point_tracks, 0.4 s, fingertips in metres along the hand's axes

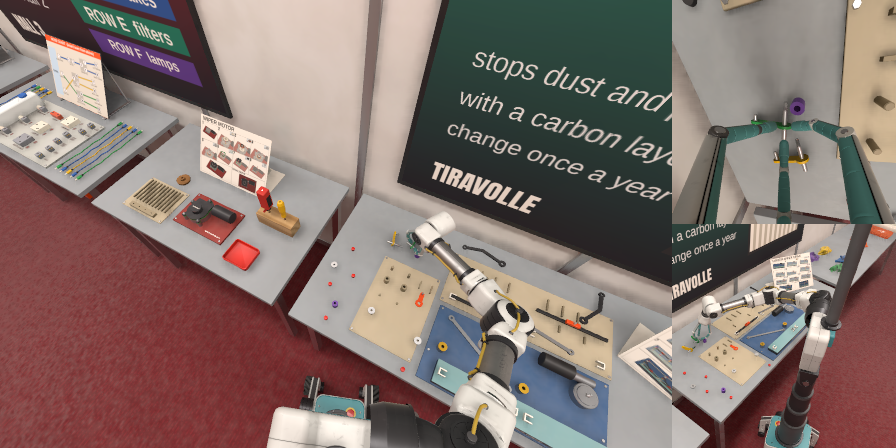R 344 88 1303, -4 29 96, -91 39 -16, 25, tips 0 -19 200, 17 10 199, -16 10 199. Base. Camera 1179, 0 -55 -83
0: (423.3, 236.5, 1.189)
1: (418.8, 241.3, 1.307)
2: (409.8, 245.4, 1.300)
3 thumb: (0.000, -0.019, 0.200)
4 index: (0.017, 0.010, 0.199)
5 middle: (-0.016, 0.010, 0.199)
base: (0.000, 0.000, 0.000)

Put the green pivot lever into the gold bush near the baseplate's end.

0: (420.5, 238.1, 1.216)
1: (416.5, 242.6, 1.334)
2: (407.7, 246.8, 1.327)
3 thumb: (0.000, -0.019, 0.199)
4 index: (0.016, 0.009, 0.199)
5 middle: (-0.016, 0.009, 0.199)
